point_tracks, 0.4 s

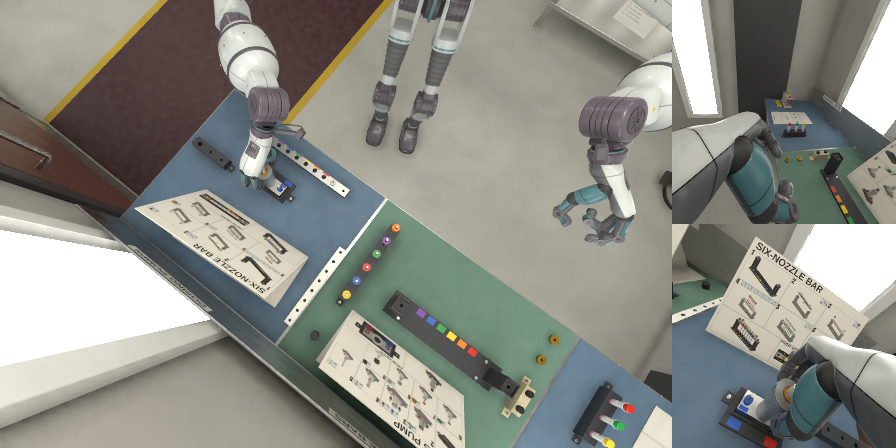R -218 -155 1083, 2 17 98, -61 78 -13, 50, tips 18 20 153, 34 91 155, 8 90 155. L 539 18 802, -36 66 66, -82 -56 12, 25, tips 24 -27 133, 25 -89 136, 9 -55 93. Base. Camera 2014, -1 -18 -98
0: (254.1, 158.4, 0.965)
1: (270.8, 163.5, 1.088)
2: (256.2, 181.0, 1.079)
3: (0.018, 0.020, 0.153)
4: (0.034, 0.091, 0.155)
5: (0.008, 0.090, 0.155)
10: (620.8, 193.1, 0.723)
11: (564.6, 225.6, 0.804)
12: (582.5, 236.8, 0.799)
13: (0.024, -0.027, 0.133)
14: (0.025, -0.089, 0.136)
15: (0.009, -0.055, 0.093)
base: (0.000, 0.000, 0.000)

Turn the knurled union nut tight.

0: (253.2, 157.7, 0.965)
1: (263.4, 160.4, 1.090)
2: (263.3, 183.9, 1.076)
3: (0.021, 0.020, 0.153)
4: (0.034, 0.096, 0.155)
5: (0.010, 0.095, 0.155)
10: (620.8, 193.2, 0.723)
11: (564.8, 225.8, 0.805)
12: (582.5, 236.8, 0.799)
13: (0.024, -0.026, 0.133)
